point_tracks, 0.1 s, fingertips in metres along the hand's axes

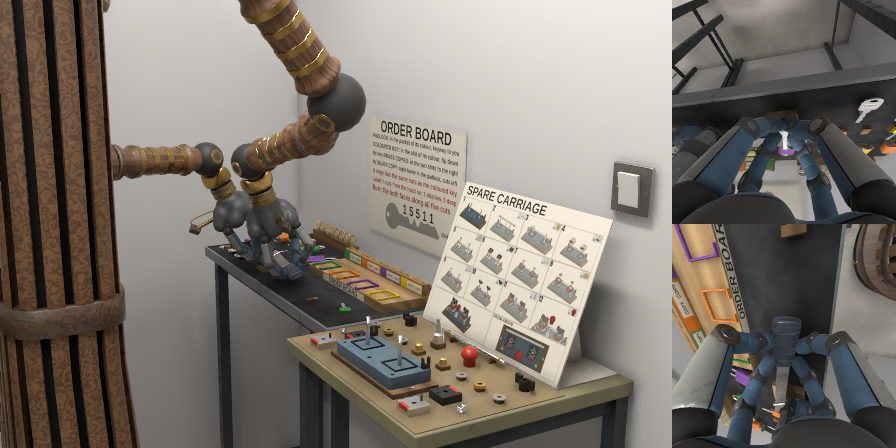R -111 103 2012, 30 87 40, -90 12 43, 36, tips 0 -30 175, 26 8 175, 4 26 177, -25 -6 176. L -192 81 2125, 43 84 33, -82 20 54, 10, tips 0 9 178, 11 -2 179, -1 -20 180, -21 0 179. Base. Camera 598, 0 -97 -23
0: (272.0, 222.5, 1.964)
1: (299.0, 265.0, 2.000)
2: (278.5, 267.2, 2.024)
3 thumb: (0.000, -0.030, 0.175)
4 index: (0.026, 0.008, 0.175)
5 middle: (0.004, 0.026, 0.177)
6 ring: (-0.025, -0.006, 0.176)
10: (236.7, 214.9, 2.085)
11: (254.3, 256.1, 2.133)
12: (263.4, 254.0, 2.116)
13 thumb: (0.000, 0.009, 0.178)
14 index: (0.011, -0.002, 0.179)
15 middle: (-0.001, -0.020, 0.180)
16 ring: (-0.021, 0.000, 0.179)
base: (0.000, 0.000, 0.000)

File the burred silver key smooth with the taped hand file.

0: (273.9, 223.9, 1.949)
1: (298.1, 266.9, 1.989)
2: (282.8, 268.3, 2.007)
3 thumb: (0.001, -0.011, 0.165)
4 index: (0.007, -0.016, 0.165)
5 middle: (-0.014, 0.002, 0.161)
6 ring: (-0.004, 0.015, 0.164)
10: (237.2, 215.9, 2.084)
11: (256.1, 256.9, 2.129)
12: (262.2, 255.5, 2.118)
13 thumb: (0.000, -0.004, 0.171)
14 index: (-0.010, 0.000, 0.165)
15 middle: (0.000, 0.002, 0.166)
16 ring: (0.000, 0.000, 0.167)
